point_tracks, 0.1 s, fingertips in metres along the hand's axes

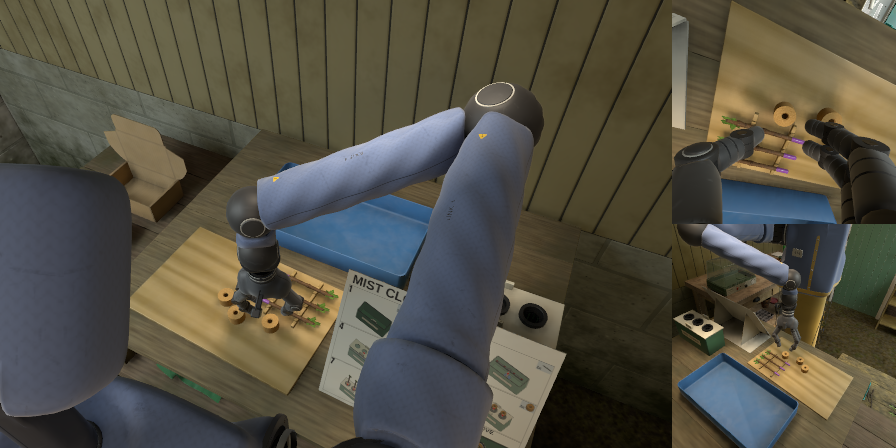R -152 188 1150, -3 53 85, -98 -18 7, 51, tips 0 -37 177, 15 36 178, -15 36 178. Base. Camera 1068, -1 -68 -74
0: (264.1, 282.8, 1.048)
1: (283.8, 308.3, 1.147)
2: (253.5, 302.3, 1.153)
3 thumb: (0.000, -0.037, 0.177)
4 index: (0.015, 0.036, 0.178)
5 middle: (-0.015, 0.036, 0.178)
base: (0.000, 0.000, 0.000)

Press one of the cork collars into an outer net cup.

0: (264.1, 282.8, 1.048)
1: (283.7, 308.3, 1.147)
2: (253.5, 302.3, 1.153)
